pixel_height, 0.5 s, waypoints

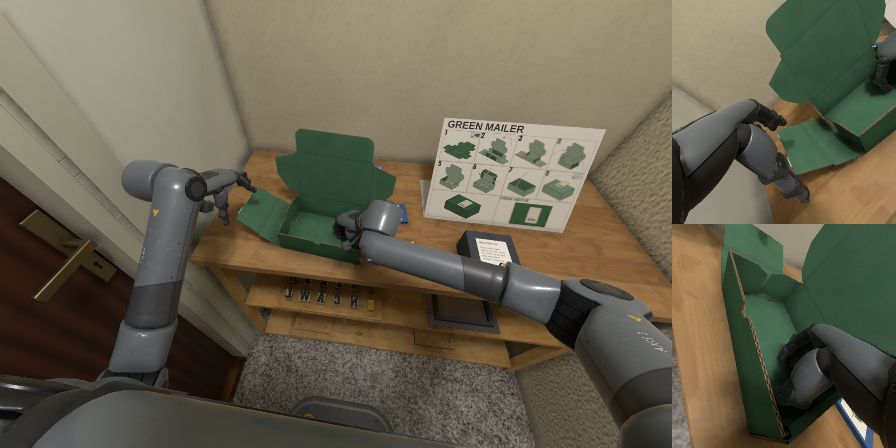R 31 597 437, -1 100 1, -50 -1 86, 41, tips 16 17 124, 26 75 125, 6 75 125, -15 75 121. L -256 465 464, 7 99 16, -38 17 -91, 96, tips 17 11 122, 29 -101 125, 6 -106 125, -18 -105 121. Base. Head 8 50. Camera 616, 0 77 64, 100 0 0

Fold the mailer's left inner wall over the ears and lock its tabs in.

R346242008501500500485t502508499i500501500m500501500r500500500 L224213095501484500500t500498501i500499500m500502500r500502500 B500500500 E501500
